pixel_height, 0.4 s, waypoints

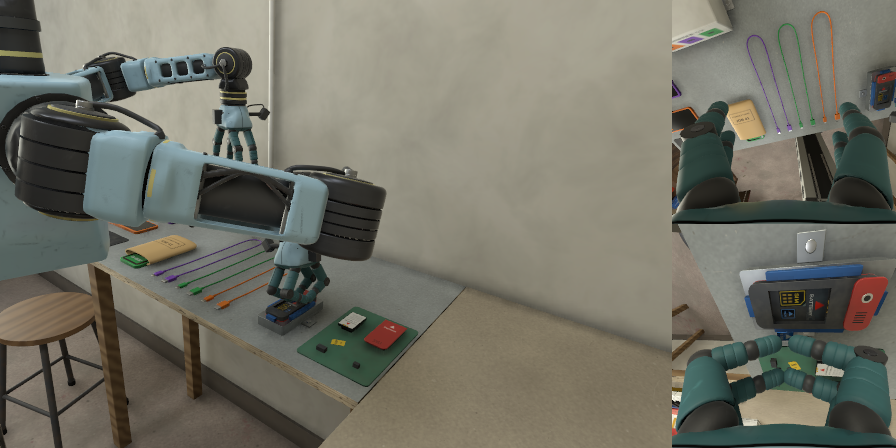R -43 425 713, 9 97 -23, 63 12 77, 5, tips 19 -9 109, 19 12 109, -19 6 107, -19 -6 107. L -227 221 1006, 0 100 0, 63 0 -78, 112, tips 19 66 131, 19 -66 131, -19 -66 131, -19 66 131. Base. Camera 474, 2 34 94, 100 -6 0

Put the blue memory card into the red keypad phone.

R295310033500492500495t500503498i500495497m500498499r500502499 L234162253 B500500500
